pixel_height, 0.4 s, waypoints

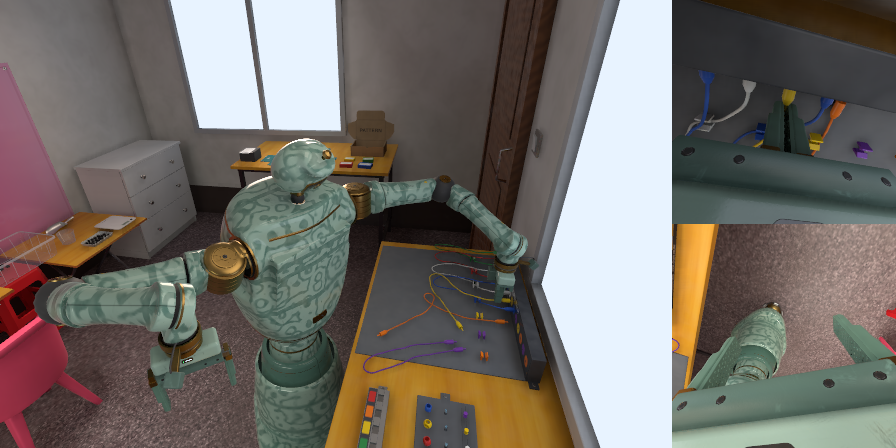R -288 601 460, 0 100 1, -91 1 -42, 110. L 489 817 936, -1 100 1, -25 0 -97, 3. Base. Camera 860, -2 48 88, 100 5 0

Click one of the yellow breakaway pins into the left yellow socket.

R200389259 L501297044500500499497 B500500500
